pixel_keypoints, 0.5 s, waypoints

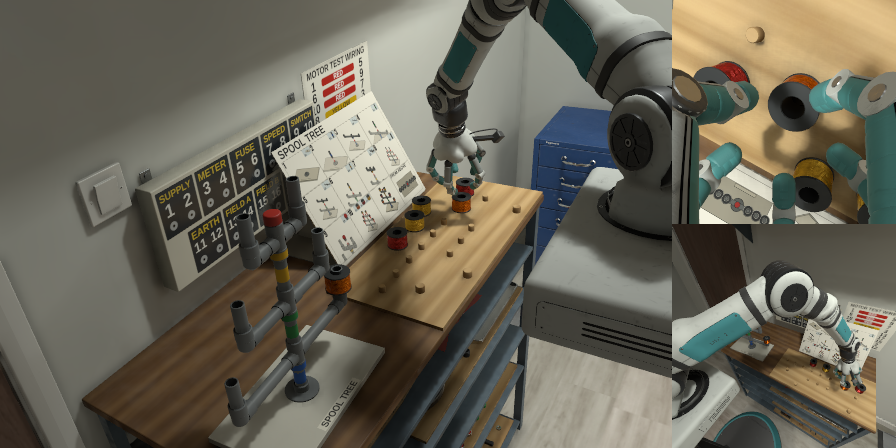R 300 -111 1467, 25 67 70, -86 48 -16, 64, tips 0 -40 147, 38 -12 146, 23 32 146, -24 33 146, -38 -12 147. Base. Camera 767, -10 -86 -50

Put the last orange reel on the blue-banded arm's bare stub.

R618409526636451524610474525t500500500i500500500m500500500r500500500l500500500 B500500500
